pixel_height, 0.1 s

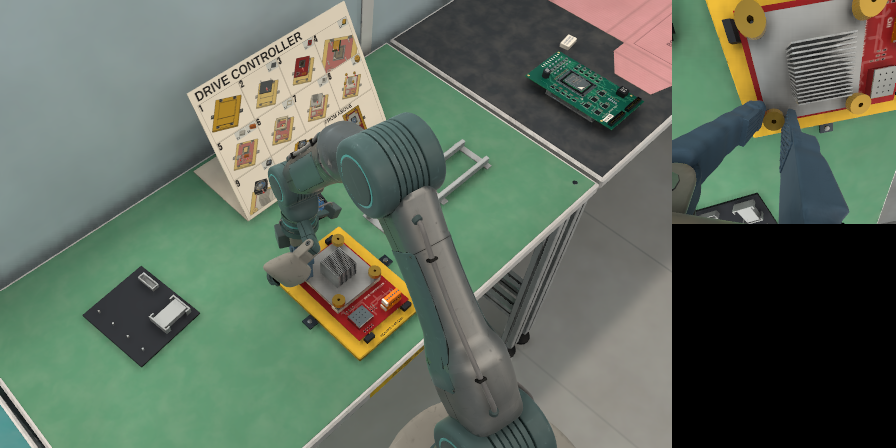R -56 1224 804, 3 100 -9, 29 -10 -95, 25. Base. Camera 1273, 0 80 60, 100 -1 0

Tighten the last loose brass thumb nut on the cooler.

R301270049500536500475
